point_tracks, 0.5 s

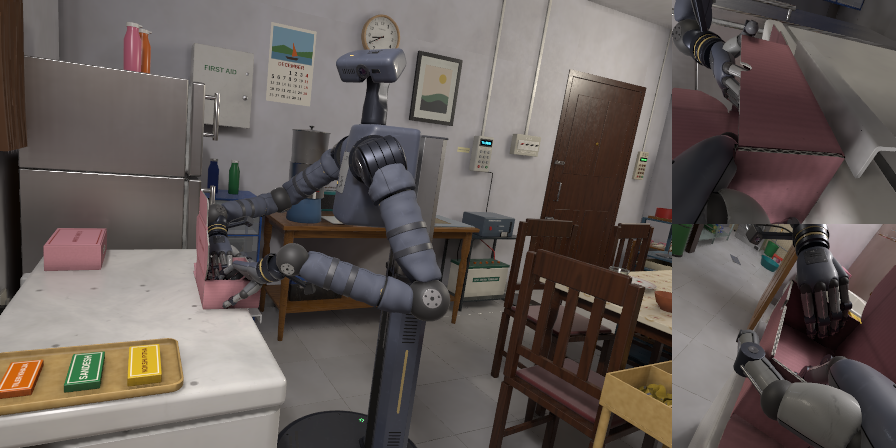R -319 163 1256, 7 100 -1, 31 -3 -95, 21, tips 88 73 74, 21 106 124, 9 111 121, -12 108 121, -31 103 102. L -265 190 1052, -71 71 -2, 38 35 -85, 6, tips 12 -38 124, 21 -59 123, 4 -59 125, -12 -61 121, -28 -63 110. Base. Camera 1281, 10 -98 -19
0: (222.9, 237.9, 1.257)
1: (225.3, 278.3, 1.275)
2: (226.2, 279.6, 1.236)
3: (0.088, 0.073, 0.074)
4: (0.021, 0.106, 0.124)
5: (0.009, 0.111, 0.121)
6: (-0.012, 0.108, 0.121)
7: (-0.031, 0.103, 0.102)
10: (261.4, 265.7, 1.054)
11: (227.4, 303.3, 1.040)
12: (225.7, 297.9, 1.063)
13: (0.012, -0.038, 0.124)
14: (0.021, -0.059, 0.123)
15: (0.004, -0.059, 0.125)
16: (-0.012, -0.061, 0.121)
17: (-0.028, -0.063, 0.110)
base: (0.000, 0.000, 0.000)

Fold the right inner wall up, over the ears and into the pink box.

0: (223.0, 240.4, 1.258)
1: (225.8, 280.8, 1.271)
2: (226.3, 281.7, 1.247)
5: (-0.002, 0.101, 0.128)
6: (-0.013, 0.103, 0.122)
7: (-0.032, 0.103, 0.102)
10: (262.8, 268.6, 1.055)
11: (228.2, 305.1, 1.044)
12: (226.9, 300.8, 1.061)
13: (0.016, -0.051, 0.119)
14: (0.021, -0.058, 0.124)
15: (0.004, -0.054, 0.123)
16: (-0.012, -0.059, 0.120)
17: (-0.028, -0.059, 0.109)
